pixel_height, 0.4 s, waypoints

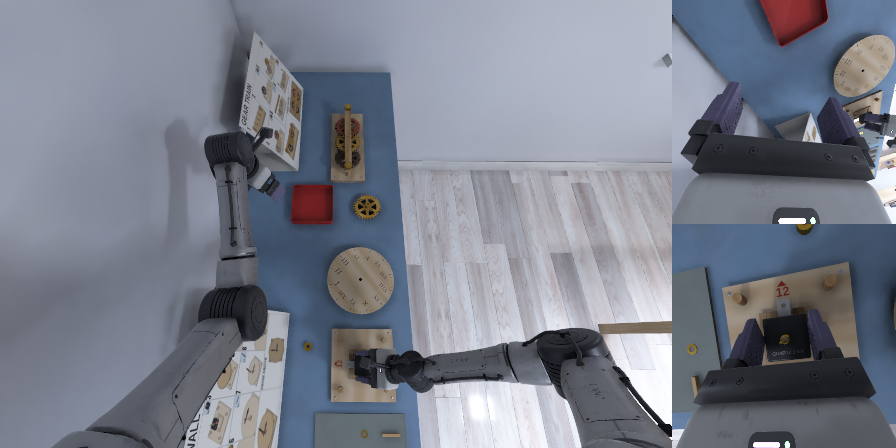R 76 917 -79, -70 72 1, 1 0 100, 55. L -190 673 372, 17 98 8, 81 -9 -59, 94. Base. Head 0 69. Camera 983, 0 93 36, 100 0 0

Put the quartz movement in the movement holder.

R361365064497500502490 L263184310 B500500500
